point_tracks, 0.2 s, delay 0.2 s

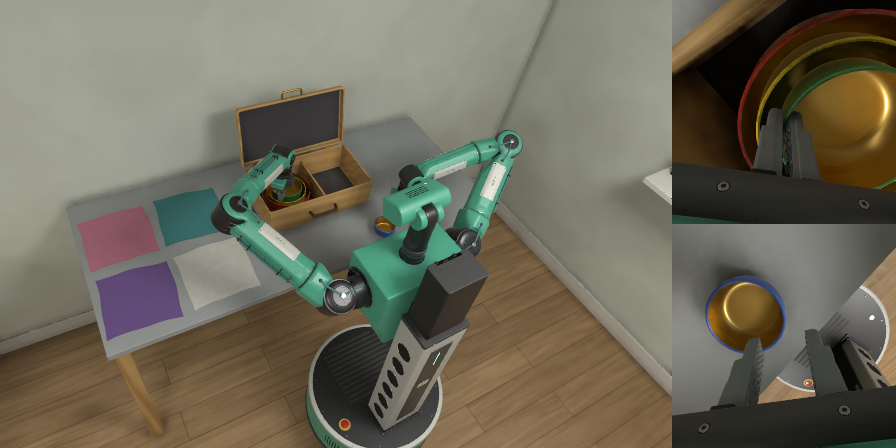R 238 -27 1917, -12 65 75, 96 27 -8, 35. L -209 -106 1926, -10 64 76, 26 -72 64, 4. Base. Camera 2293, 11 -66 -75
0: (404.7, 193.9, 1.827)
1: (390.6, 213.9, 1.919)
2: (404.7, 217.7, 1.914)
10: (280.9, 172.8, 1.834)
11: (281.3, 193.2, 1.933)
12: (279.2, 197.5, 1.918)
base: (0.000, 0.000, 0.000)

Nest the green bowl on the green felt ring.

0: (404.7, 193.9, 1.827)
1: (390.6, 213.9, 1.919)
2: (404.7, 217.7, 1.915)
10: (280.9, 174.5, 1.839)
11: (281.1, 194.9, 1.937)
12: (279.4, 198.5, 1.924)
